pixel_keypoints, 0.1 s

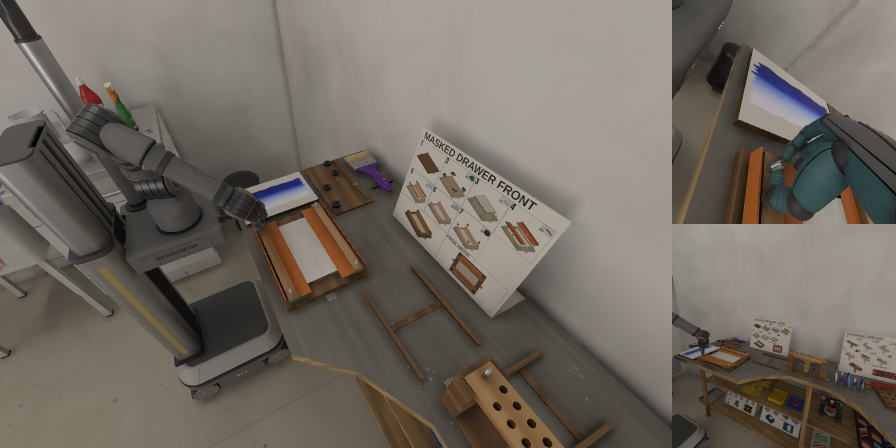R -230 5 941, 5 70 72, 5 -72 69, 6, tips 15 26 90, 15 53 92, 6 36 60. Base. Camera 703, -5 -71 -71

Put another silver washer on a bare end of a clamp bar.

R416457500t500500500i500500500m500500503 B500500500
